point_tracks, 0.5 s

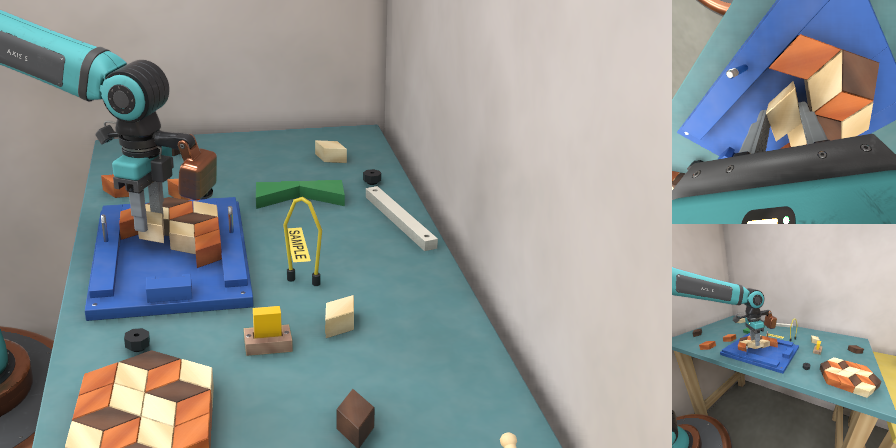R -316 -10 1574, 0 90 44, 36 -41 84, 40. Base. Camera 757, 0 -90 -44
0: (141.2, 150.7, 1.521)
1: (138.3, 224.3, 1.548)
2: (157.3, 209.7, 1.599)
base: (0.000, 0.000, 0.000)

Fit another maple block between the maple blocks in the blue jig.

0: (141.4, 161.4, 1.530)
1: (136.4, 236.3, 1.551)
2: (160.0, 217.8, 1.614)
